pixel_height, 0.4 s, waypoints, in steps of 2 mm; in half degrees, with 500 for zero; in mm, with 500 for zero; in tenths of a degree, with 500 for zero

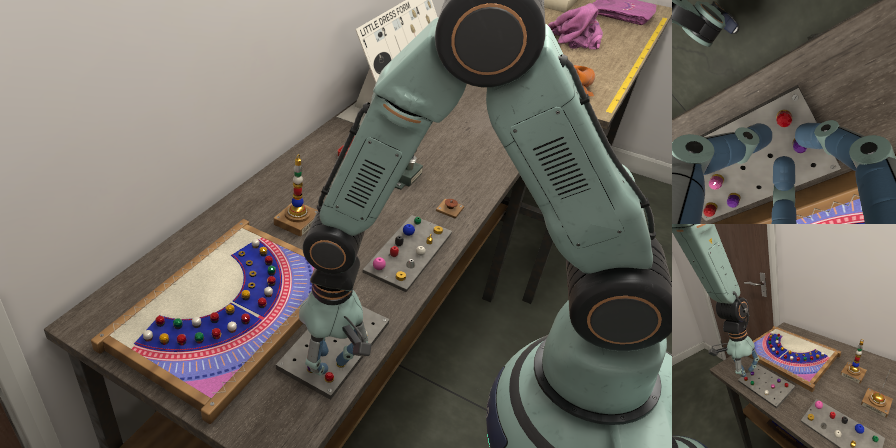R 27 784 639, 1 100 0, -100 1 1, 22, tips 0 -19 146, 17 9 146, -16 9 146. Base. Camera 1646, 3 62 78, 100 -5 0

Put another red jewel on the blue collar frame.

R328374411500503499499t500501500i500500501m500500500 B500500500
